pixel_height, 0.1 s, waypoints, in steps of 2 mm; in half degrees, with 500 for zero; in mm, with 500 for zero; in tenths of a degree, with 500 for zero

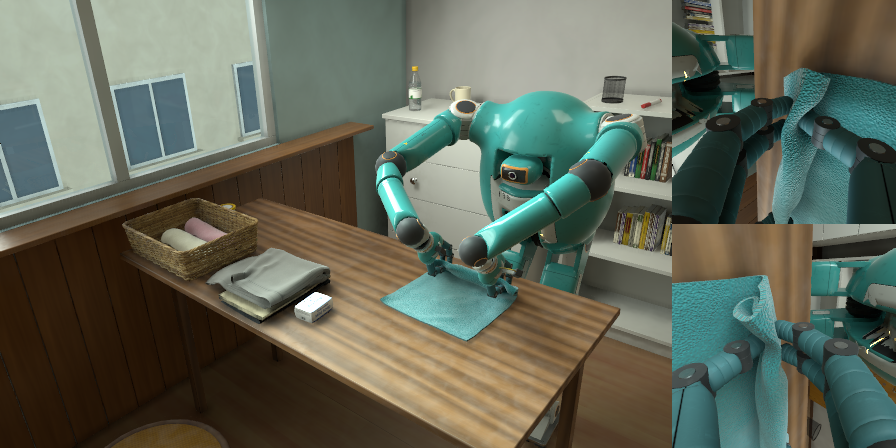R 271 744 1397, 50 67 55, 45 -74 50, 6, tips 0 -24 144, 12 -2 146, -12 1 146. L 404 745 1268, 49 68 55, -44 74 -51, 3, tips 0 20 143, 12 0 146, -12 1 147. Base. Camera 1557, -2 40 92, 100 6 0

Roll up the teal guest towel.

R442263403497500503494t500507498i500494497m500494497 L501284402497500502497t500495499i500506496m500508496 B500500500
